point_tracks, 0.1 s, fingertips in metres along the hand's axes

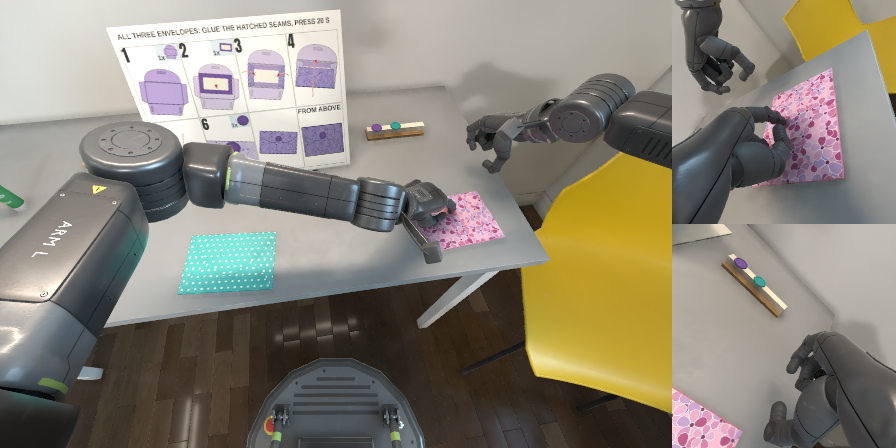R 310 -143 603, 0 51 86, -29 -82 49, 22, tips 17 21 106, 17 72 107, 6 44 74, -10 41 66, -22 39 59. L 185 -1 583, 18 41 89, -80 59 -11, 0, tips 32 -78 95, 29 -110 121, 6 -40 64, -10 -37 59, -22 -37 55. Base. Head 0 49. Camera 494, 0 -53 -85
0: (506.4, 110.2, 0.500)
1: (482.2, 164.5, 0.593)
2: (471.8, 151.0, 0.613)
3 thumb: (0.017, 0.021, 0.106)
4 index: (0.017, 0.072, 0.107)
5 middle: (0.006, 0.044, 0.074)
6 ring: (-0.010, 0.041, 0.066)
7 little: (-0.022, 0.039, 0.059)
10: (429.9, 193.8, 0.475)
11: (419.2, 225.2, 0.581)
12: (426.5, 219.6, 0.584)
13 thumb: (0.032, -0.078, 0.095)
14 index: (0.029, -0.110, 0.121)
15 middle: (0.006, -0.040, 0.064)
16 ring: (-0.010, -0.037, 0.059)
17 little: (-0.022, -0.037, 0.055)
base: (0.000, 0.000, 0.000)
head: (-0.001, 0.851)

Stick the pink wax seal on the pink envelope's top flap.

0: (517.4, 88.7, 0.514)
1: (491.0, 145.1, 0.607)
2: (482.5, 132.0, 0.628)
3 thumb: (0.016, 0.020, 0.106)
7 little: (-0.021, 0.039, 0.059)
10: (427.2, 190.9, 0.461)
11: (416.1, 224.1, 0.567)
12: (423.5, 218.4, 0.570)
13 thumb: (0.033, -0.078, 0.095)
14 index: (0.029, -0.107, 0.122)
17 little: (-0.021, -0.037, 0.054)
